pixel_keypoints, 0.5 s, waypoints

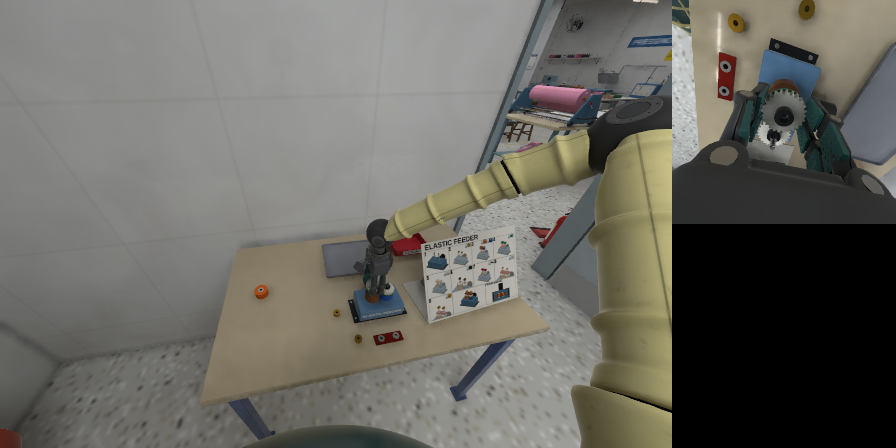R 134 214 795, 0 81 59, -20 -58 79, 48. Camera 785, 0 -81 -59

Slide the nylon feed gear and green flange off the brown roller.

R542543478541589489535572472
